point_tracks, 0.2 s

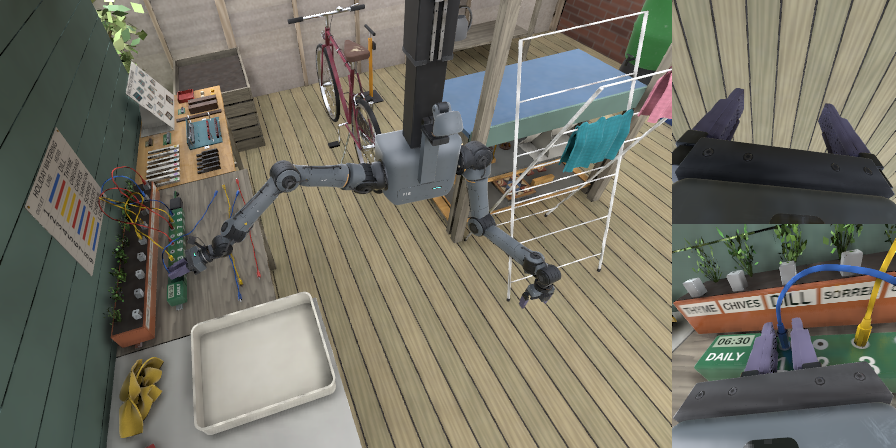R -617 182 1426, -87 47 -13, -44 -64 63, 21. L 869 344 1671, 9 67 74, 98 -21 8, 94. Base. Camera 1976, -9 -67 -74
0: (200.3, 256.1, 1.442)
1: (171.9, 275.5, 1.413)
2: (170.1, 267.6, 1.440)
10: (540.7, 286.1, 1.583)
11: (544.3, 298.2, 1.676)
12: (520.1, 303.9, 1.667)
base: (0.000, 0.000, 0.000)

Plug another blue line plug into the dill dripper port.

0: (201.7, 254.8, 1.440)
1: (173.4, 274.2, 1.412)
2: (171.6, 266.3, 1.438)
10: (540.7, 286.1, 1.583)
11: (544.3, 298.3, 1.676)
12: (520.0, 304.0, 1.667)
